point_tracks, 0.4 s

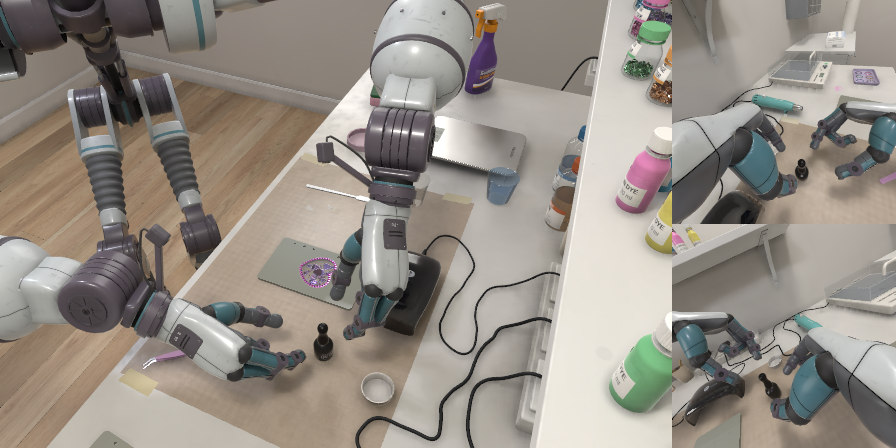R -78 166 742, 70 12 70, 51 60 -62, 29, tips 22 24 153, 22 93 155, 8 54 93. L 14 123 734, -39 70 60, -28 -71 64, 28, tips 22 -24 153, 22 -91 155, 9 -55 93. Camera 700, 0 -72 -69
0: (208.8, 340.9, 0.657)
1: (273.9, 325.3, 0.757)
2: (289.0, 350.1, 0.727)
3: (0.022, 0.024, 0.153)
4: (0.022, 0.093, 0.155)
5: (0.008, 0.054, 0.093)
10: (382.1, 253.2, 0.662)
11: (340.1, 295.2, 0.750)
12: (350.1, 322.7, 0.719)
13: (0.022, -0.024, 0.153)
14: (0.022, -0.091, 0.155)
15: (0.009, -0.055, 0.093)

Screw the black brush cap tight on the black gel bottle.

0: (208.6, 340.8, 0.657)
1: (273.8, 325.2, 0.757)
2: (289.0, 350.2, 0.726)
5: (0.008, 0.054, 0.092)
10: (342.4, 252.9, 0.651)
11: (322.3, 298.2, 0.746)
12: (337.0, 324.0, 0.716)
13: (0.022, -0.024, 0.154)
14: (0.023, -0.091, 0.155)
